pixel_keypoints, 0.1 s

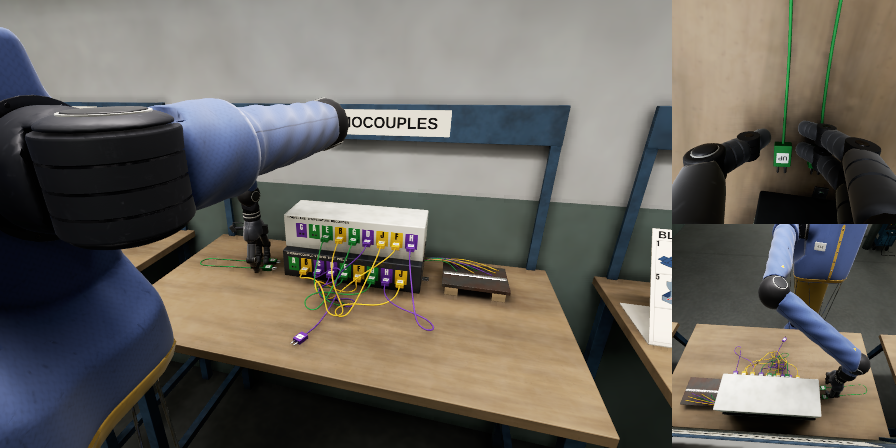R -279 143 1355, 5 92 40, 15 -40 90, 34, tips 0 -29 176, 15 28 178, -15 27 178. Base. Camera 667, -2 -92 -38

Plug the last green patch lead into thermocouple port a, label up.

R422512498424561502428553495t500500500i500500500m500501500 B500500500
